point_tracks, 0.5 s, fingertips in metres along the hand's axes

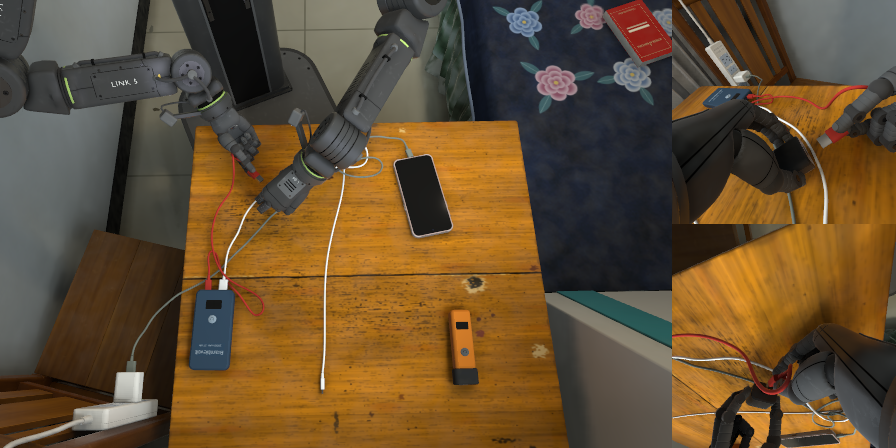R -162 -102 944, 54 84 -9, 5 8 100, 0, tips 8 34 103, 17 47 105, 6 38 53, -8 36 47, -18 35 43. L -117 -54 932, -26 11 96, 69 -68 26, 31, tips 11 -13 105, 20 -57 105, 6 -57 106, -9 -36 47, -18 -35 43. Base. Camera 1551, 0 -34 -94
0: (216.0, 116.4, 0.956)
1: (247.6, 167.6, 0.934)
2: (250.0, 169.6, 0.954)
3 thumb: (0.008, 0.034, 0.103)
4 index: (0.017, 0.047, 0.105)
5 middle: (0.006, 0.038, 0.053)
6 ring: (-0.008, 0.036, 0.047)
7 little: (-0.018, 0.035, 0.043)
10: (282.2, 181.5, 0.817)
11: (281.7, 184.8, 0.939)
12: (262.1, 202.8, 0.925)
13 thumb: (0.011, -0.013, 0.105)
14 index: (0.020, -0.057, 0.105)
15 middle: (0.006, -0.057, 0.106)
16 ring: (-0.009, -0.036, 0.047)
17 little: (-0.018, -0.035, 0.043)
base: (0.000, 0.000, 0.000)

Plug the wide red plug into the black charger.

0: (216.0, 116.3, 0.956)
1: (247.6, 167.6, 0.934)
2: (250.0, 169.5, 0.954)
3 thumb: (0.014, 0.039, 0.102)
4 index: (0.015, 0.041, 0.103)
10: (298.6, 163.9, 0.837)
11: (277.6, 184.1, 0.946)
12: (264.7, 194.2, 0.926)
13 thumb: (0.013, -0.038, 0.099)
14 index: (0.018, -0.045, 0.102)
15 middle: (0.005, -0.045, 0.101)
17 little: (-0.017, -0.034, 0.043)
